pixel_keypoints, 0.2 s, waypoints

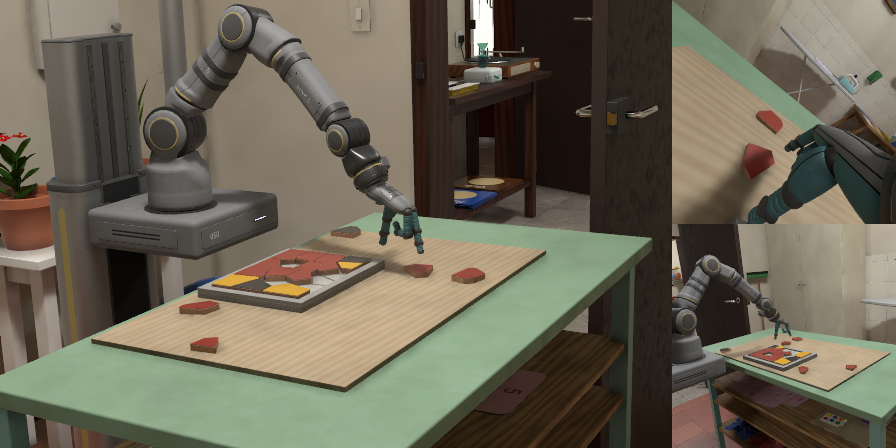R 118 36 1920, 7 96 28, 69 15 -71, 55, tips 13 -7 104, 13 85 105, 6 36 62. Base. Camera 552, -4 -97 -23

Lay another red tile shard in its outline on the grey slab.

R575437502568528503587542493t500500500i500499500m500500500 B500500500
